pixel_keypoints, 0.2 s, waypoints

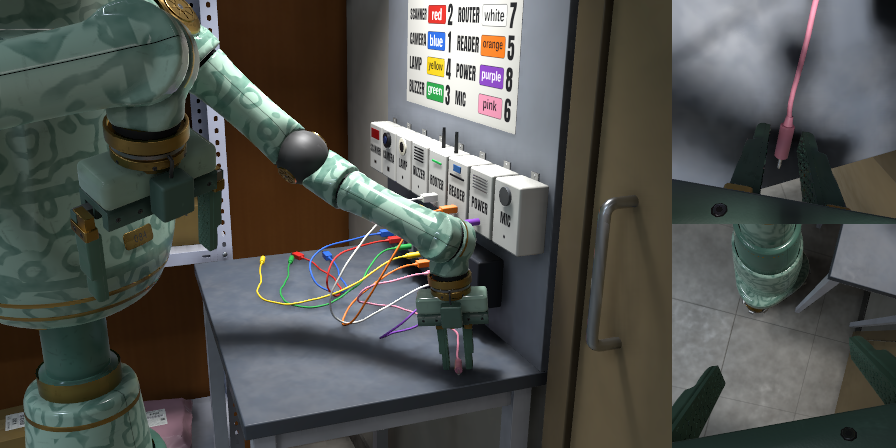R -172 34 668, -10 79 60, 71 -36 60, 110. L 200 224 1146, 13 96 26, 97 -7 -22, 26. Base. Camera 1394, -2 -95 -30

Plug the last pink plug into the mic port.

R314392501259595500376514501 L613600500634701500606702500 B500500500
